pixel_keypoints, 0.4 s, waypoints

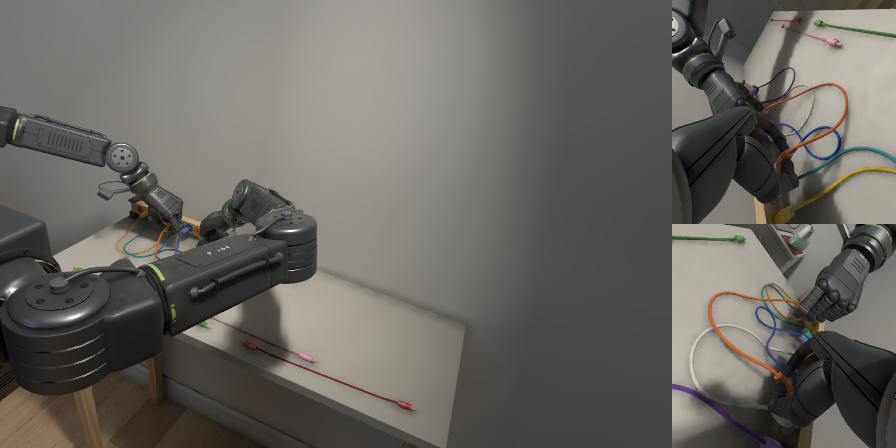R -293 54 1039, -11 76 64, -91 -33 24, 2, tips 15 28 90, 15 47 91, 6 38 53, -8 36 47, -18 35 42. L -407 18 1037, -9 74 67, -93 -29 20, 1, tips 14 -28 90, 17 -47 92, 6 -38 53, -8 -36 47, -18 -35 43. Base. Camera 647, 16 -85 -50

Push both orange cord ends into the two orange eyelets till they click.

R377474501383533501377530500t500503499i501497498m500500500r500500500l500500501 L324453501332508500336511501t502497499i499505497m500500501r500500501l500500500 B500500500
